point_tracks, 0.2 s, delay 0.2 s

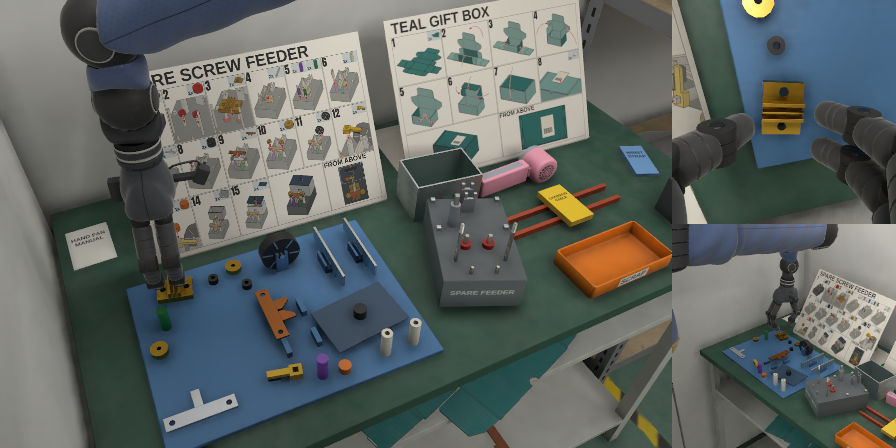R -253 57 901, 3 80 60, 21 58 -79, 44, tips 0 -34 177, 15 32 178, -15 32 178. Base. Camera 734, 0 -73 -69
0: (149.4, 194.4, 0.829)
1: (166.5, 247.8, 0.926)
2: (166.2, 274.6, 0.875)
3: (0.000, -0.034, 0.177)
4: (0.015, 0.032, 0.178)
5: (-0.015, 0.032, 0.178)
base: (0.000, 0.000, 0.000)

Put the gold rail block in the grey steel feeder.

0: (153.6, 206.2, 0.843)
1: (170.1, 257.5, 0.940)
2: (169.9, 284.4, 0.890)
5: (-0.015, 0.033, 0.178)
